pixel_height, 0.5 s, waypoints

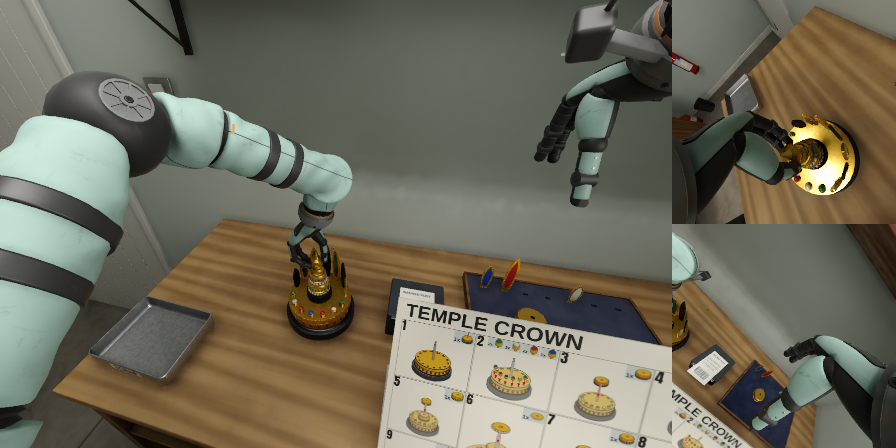R 227 137 271, 0 100 0, 26 0 97, 81, tips 13 -10 103, 18 89 104, 3 90 105. L -52 421 449, 34 94 -3, 94 -34 -8, 21, tips 12 -23 104, 20 -58 105, 5 -56 105. Base. Head 15 31. Camera 598, -1 59 81, 100 2 0

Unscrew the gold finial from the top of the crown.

R560171461500500500500 L316259177500574500513t500508500i500494500m500493500
